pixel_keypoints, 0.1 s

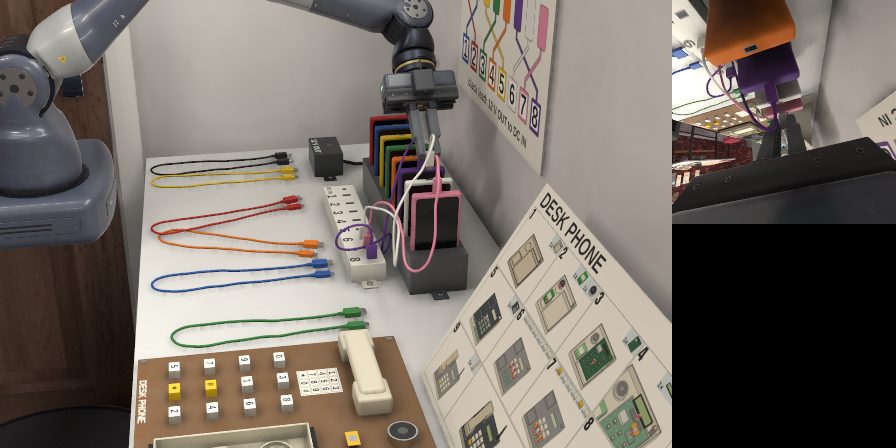R 139 -113 1440, 12 94 -31, 99 -8 14, 11. Base. Camera 1535, -1 -90 -44

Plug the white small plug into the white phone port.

R579283500584390501597388500 B500500500
